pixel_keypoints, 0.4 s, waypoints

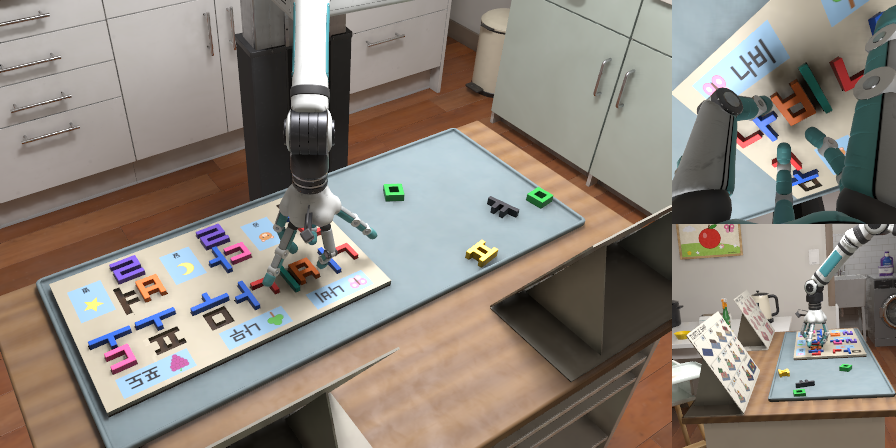R -45 49 1235, -1 77 63, -57 -53 63, 52, tips 0 -34 147, 111 -36 131, 20 28 147, -20 28 147, -111 -36 131. Base. Camera 1698, 1 -76 -65

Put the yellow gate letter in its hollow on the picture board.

R554445512561537514537509509t500500500i502500498m500500500r500499500l499500499 B500500500
